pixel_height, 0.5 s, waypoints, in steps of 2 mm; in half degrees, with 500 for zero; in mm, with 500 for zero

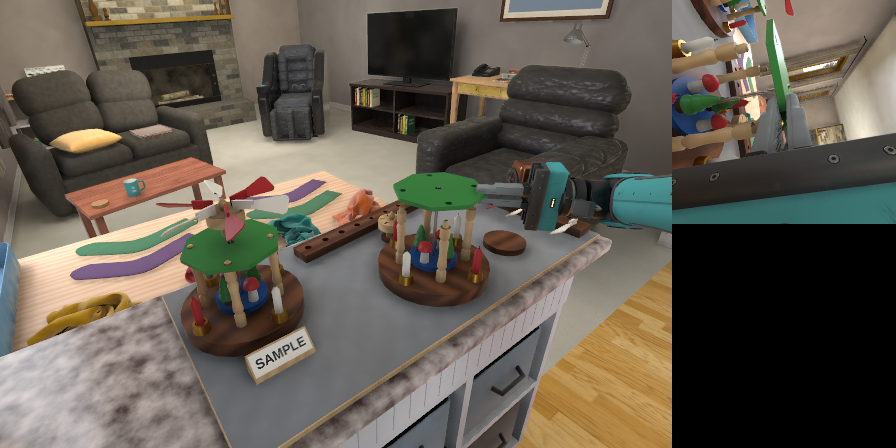R 248 291 619, -97 0 24, 0 -100 0, 7. Camera 1350, -3 48 88, 100 5 0

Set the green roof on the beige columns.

R482201522500500500493
